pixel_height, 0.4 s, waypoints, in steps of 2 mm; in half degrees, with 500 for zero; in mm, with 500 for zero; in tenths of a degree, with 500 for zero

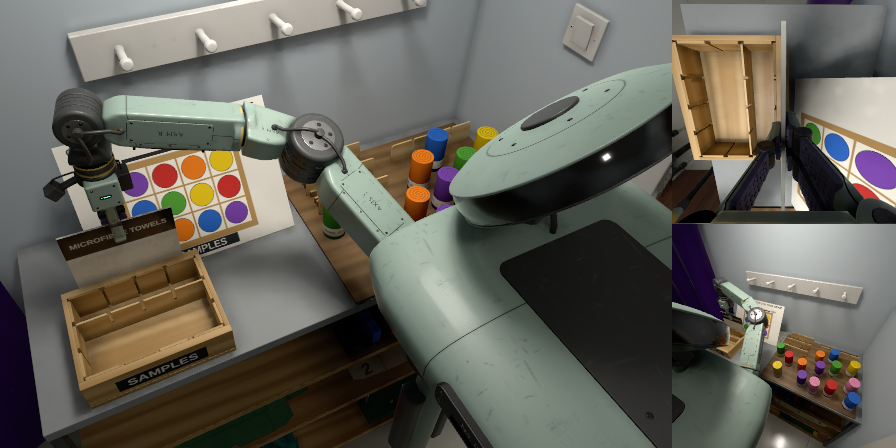R -380 737 667, -3 100 -2, -45 0 89, 3. Base. Camera 1709, 2 73 69, 100 -2 0

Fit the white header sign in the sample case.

R116233483502500497497 B500500500
